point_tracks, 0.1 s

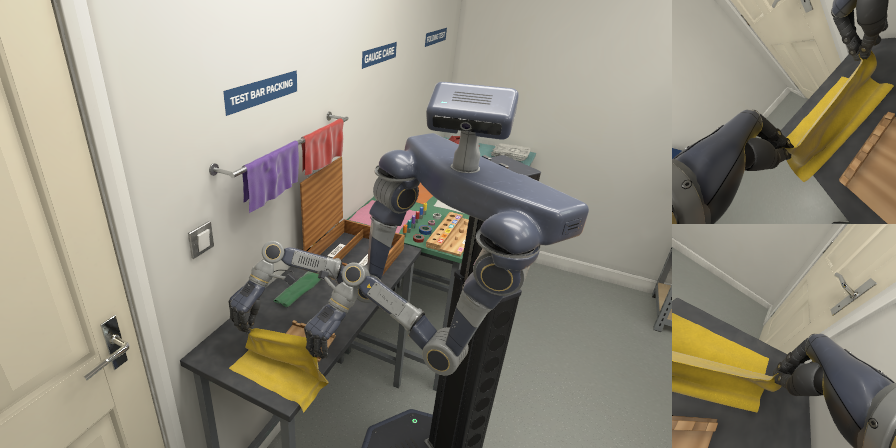R -261 306 1375, -7 91 42, -63 28 -72, 0, tips 16 44 124, 23 50 126, 8 49 126, -13 47 122, -28 48 109. L -56 349 1296, -8 91 42, 73 -23 64, 0, tips 13 -46 124, 23 -51 126, 6 -52 127, -13 -47 122, -28 -49 109. Base. Camera 1831, 1 -88 -48
0: (246.1, 292.5, 1.325)
1: (249.0, 325.4, 1.382)
2: (243.8, 328.4, 1.368)
3: (0.016, 0.044, 0.124)
4: (0.023, 0.050, 0.126)
5: (0.008, 0.049, 0.126)
6: (-0.013, 0.047, 0.122)
7: (-0.028, 0.048, 0.109)
10: (317.9, 313.0, 1.246)
11: (317.7, 347.1, 1.302)
12: (312.2, 350.0, 1.289)
13: (0.013, -0.046, 0.124)
14: (0.023, -0.051, 0.126)
15: (0.006, -0.052, 0.127)
16: (-0.013, -0.047, 0.122)
17: (-0.028, -0.049, 0.109)
base: (0.000, 0.000, 0.000)

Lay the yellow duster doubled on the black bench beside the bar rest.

0: (246.4, 292.1, 1.325)
1: (249.5, 324.9, 1.383)
2: (244.3, 328.0, 1.369)
3: (0.020, 0.082, 0.102)
4: (0.018, 0.026, 0.113)
5: (0.005, 0.038, 0.119)
7: (-0.028, 0.049, 0.109)
10: (319.0, 311.9, 1.248)
11: (318.7, 346.1, 1.304)
12: (313.3, 349.0, 1.292)
13: (0.020, -0.084, 0.102)
14: (0.018, -0.026, 0.114)
15: (0.005, -0.037, 0.119)
